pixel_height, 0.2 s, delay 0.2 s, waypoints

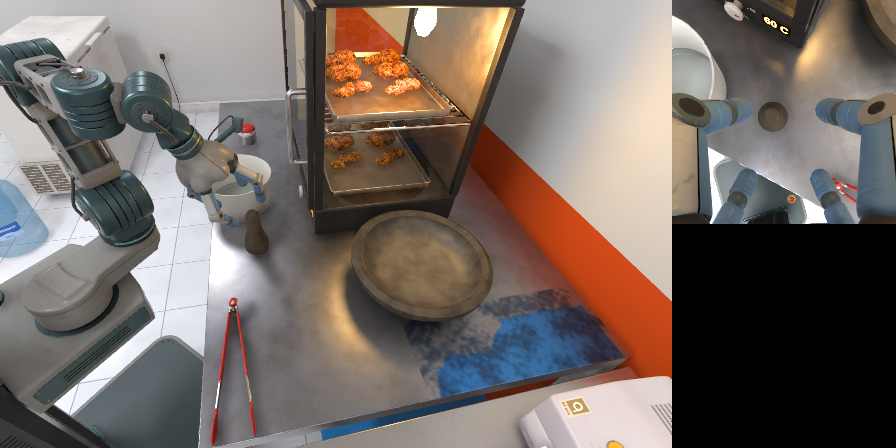R -191 484 571, 33 92 22, -2 24 -97, 86, tips 0 -52 157, 52 0 157, 0 52 157, -52 0 157. Camera 670, 3 69 72, 100 -4 0

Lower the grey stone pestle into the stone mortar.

R239201171504489505501t500500500i501500500m500501500r499500500
